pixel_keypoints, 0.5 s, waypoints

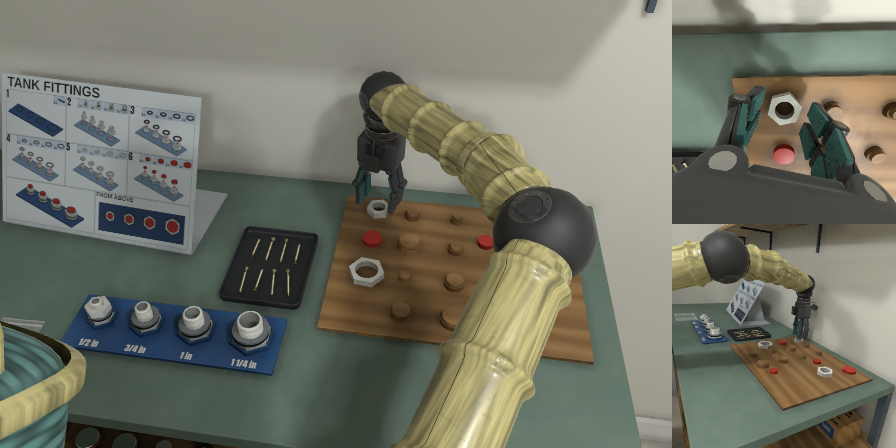R 88 -58 1281, 1 74 67, 89 30 -34, 57. Base. Camera 869, -1 -74 -67

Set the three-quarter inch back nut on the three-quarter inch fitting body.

R544397509525460509559476509 B500500500
